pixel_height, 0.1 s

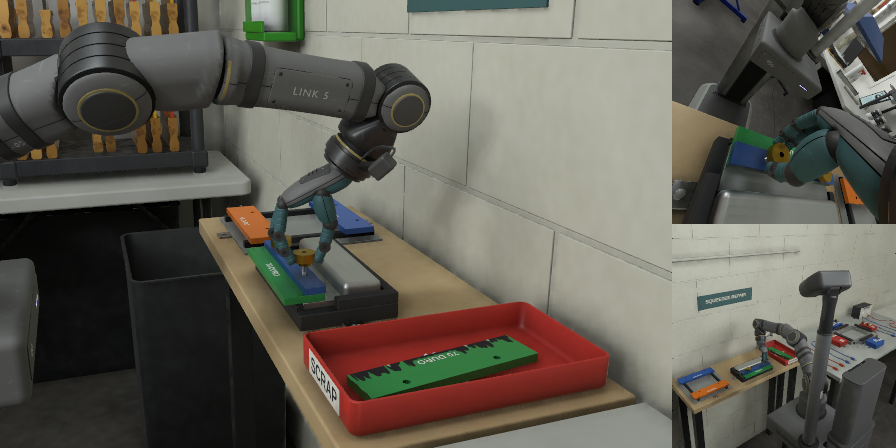R -38 268 805, 0 100 1, -99 0 12, 19, tips 12 24 104, 20 55 105, 5 56 105. Base. Camera 342, 0 27 96, 100 0 0

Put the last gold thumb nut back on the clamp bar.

R304255071500500500486t501514496i499493498m500493498 B500500500
